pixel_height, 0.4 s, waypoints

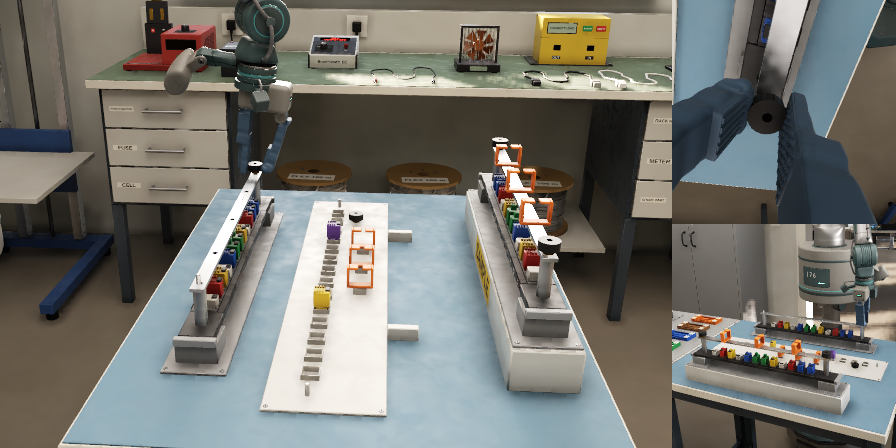R -147 397 1244, -12 99 1, -99 -12 9, 22. Base. Camera 504, 0 38 93, 100 -1 0

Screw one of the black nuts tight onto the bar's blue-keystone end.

R250163107501605500493 B500500500
